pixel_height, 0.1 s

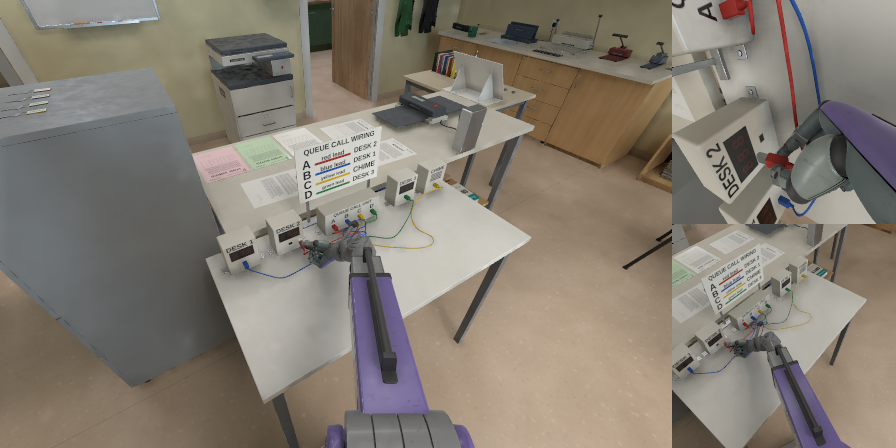R -107 741 728, -94 -7 32, 1 97 25, 0, tips 14 40 121, 16 62 122, 7 33 70, -8 29 64, -17 31 56. Base. Camera 829, 0 66 75, 100 0 0

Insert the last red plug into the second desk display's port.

R300246071487485499501t503516492i503480494m500500500r500500500l500500501 B500500500
